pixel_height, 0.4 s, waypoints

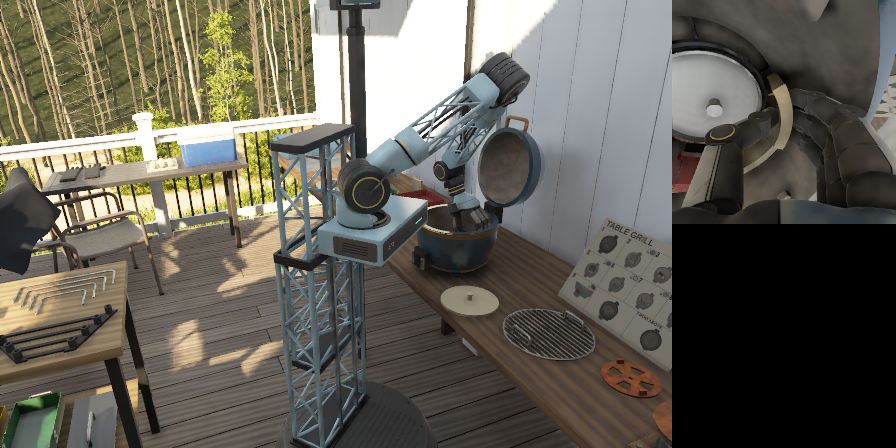R 483 762 1639, 32 88 -35, 69 -47 -55, 11, tips 0 -17 175, 30 13 177, 0 17 178, -30 13 177. Base. Camera 894, -2 38 92, 100 5 0

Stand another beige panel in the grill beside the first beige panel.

R474241115503500501489t500513494i500496499m500490496r500495498
